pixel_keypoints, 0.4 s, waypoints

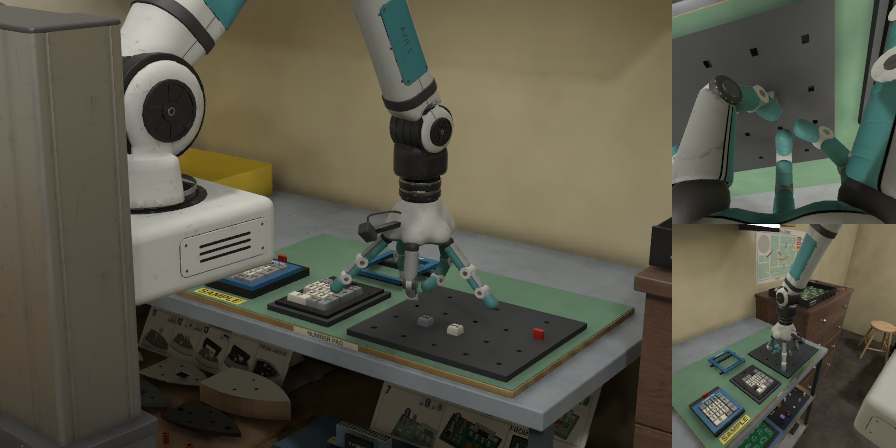R 119 103 1637, 0 95 32, 26 -31 91, 20, tips 0 -18 133, 113 -37 129, 11 14 132, -11 15 133, -112 -37 130. Base. Camera 640, 0 -96 -29

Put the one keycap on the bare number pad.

R622501476612627478625616472t500499500i500500500m500500500r500500500l500500500 B500500500
